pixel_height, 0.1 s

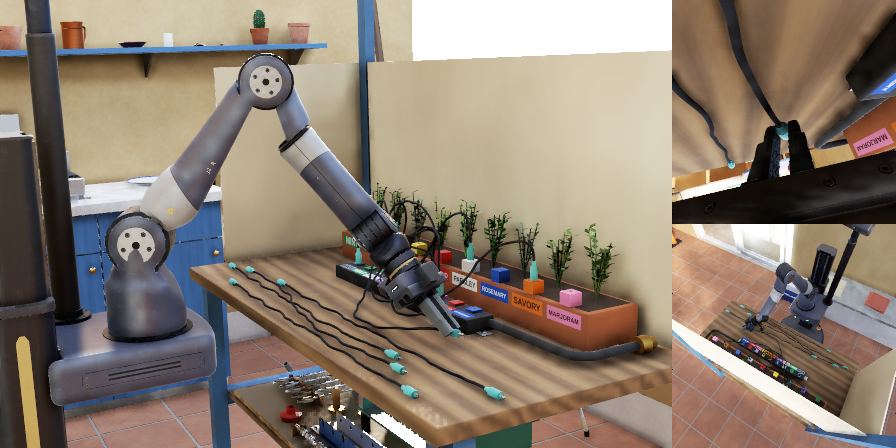R 185 466 1440, 56 72 -41, 63 -5 77, 12. Base. Camera 505, -1 19 98, 100 4 0

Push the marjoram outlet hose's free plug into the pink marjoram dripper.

R448314062511510499488 B500500500
